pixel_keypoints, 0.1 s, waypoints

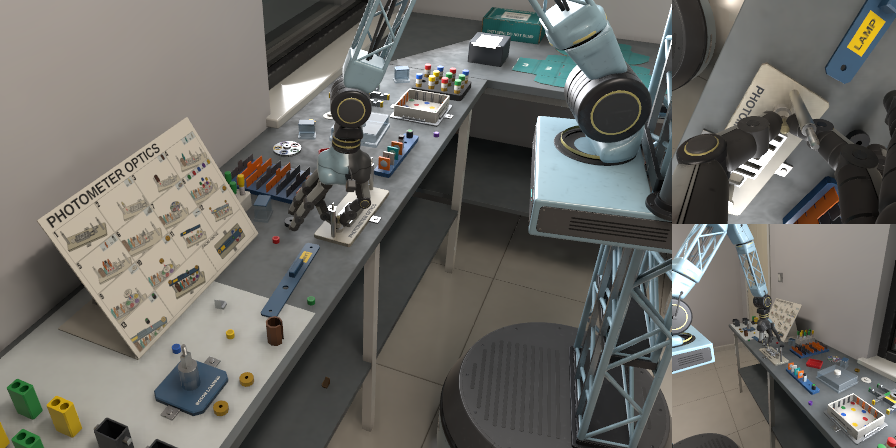R 6 -17 1482, -8 81 58, -99 -1 -12, 2, tips 0 -13 175, 30 100 175, 0 12 178, -30 100 175. Base. Camera 888, -1 -82 -58

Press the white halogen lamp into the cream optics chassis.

R506423503505491503498491503t500522489i500500500m500465480r500500500 B501500500
